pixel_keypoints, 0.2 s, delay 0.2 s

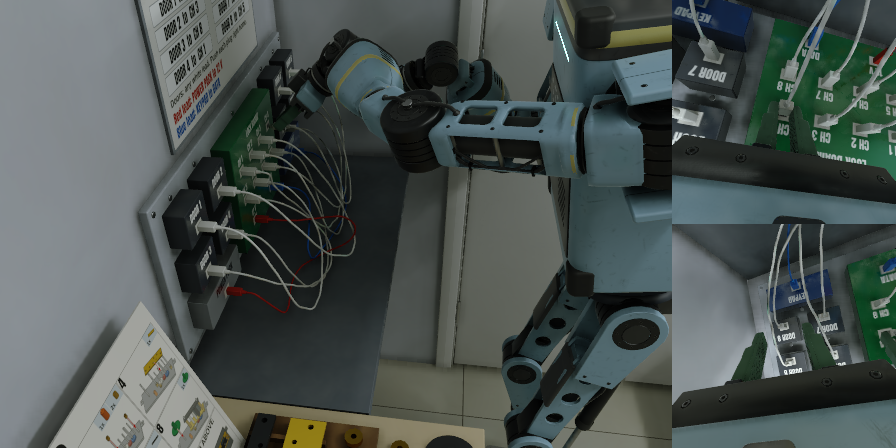R 59 -270 1395, -76 29 58, -35 57 -75, 45. L -111 -210 1270, -66 52 54, -18 59 -79, 15. Base. Camera 1630, -5 -81 -59

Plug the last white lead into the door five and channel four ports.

R569287500 L477291502438349506441343497 B500500500
